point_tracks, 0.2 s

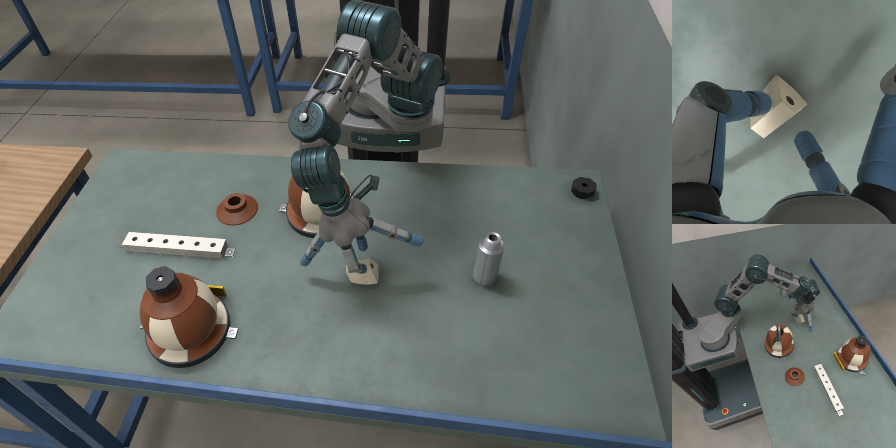R 54 67 1096, 34 64 69, -6 75 -66, 39, tips 0 -29 157, 124 0 138, 0 29 157, -124 0 138. Base. Camera 1785, -9 -66 -74
0: (341.7, 217.8, 1.013)
1: (361.1, 243.8, 1.115)
2: (360.2, 265.8, 1.076)
3: (0.000, -0.029, 0.157)
4: (0.124, 0.000, 0.138)
5: (0.000, 0.029, 0.157)
6: (-0.124, 0.000, 0.138)
base: (0.000, 0.000, 0.000)

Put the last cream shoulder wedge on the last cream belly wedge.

0: (342.7, 224.0, 1.025)
1: (361.9, 249.0, 1.127)
2: (361.0, 270.9, 1.089)
4: (0.123, 0.000, 0.138)
6: (-0.123, 0.000, 0.139)
